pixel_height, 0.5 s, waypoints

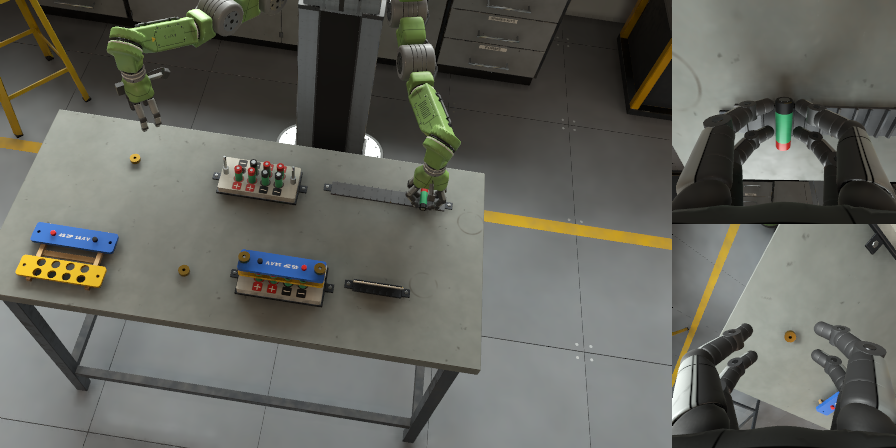R -434 1392 1215, 0 100 0, 50 0 -87, 68, tips 18 -42 146, 18 42 147, -18 42 147, -18 -42 147. L 349 1521 1053, 0 100 0, -99 0 14, 23, tips 18 20 146, 18 -19 146, -18 -20 146, -18 19 146. Base. Camera 1548, 5 84 53, 100 -6 0

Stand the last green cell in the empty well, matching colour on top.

R144113156500500500499t500500499i500500500m500500500r500500500 L423200024500500500495t500496500i500504500m500505500r500496500 B500500500
